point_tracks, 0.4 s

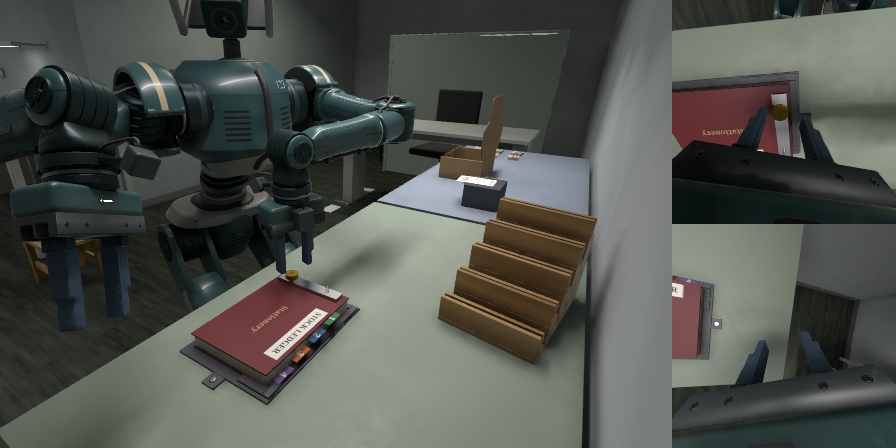R -237 86 369, 13 99 -3, -17 -1 -99, 46. L -78 70 694, -1 92 38, 77 -24 59, 46. Base. Camera 410, 1 -92 -39
0: (82.4, 190.2, 0.373)
1: (120.3, 303.1, 0.401)
2: (66.6, 317.7, 0.336)
10: (291.1, 199.5, 0.648)
11: (307.8, 255.4, 0.713)
12: (277.9, 266.0, 0.674)
base: (0.000, 0.000, 0.000)

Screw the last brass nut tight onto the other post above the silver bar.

0: (82.8, 189.9, 0.373)
1: (120.6, 302.8, 0.401)
2: (67.0, 317.3, 0.337)
10: (328.2, 168.4, 0.690)
11: (337.3, 225.7, 0.752)
12: (320.2, 234.9, 0.696)
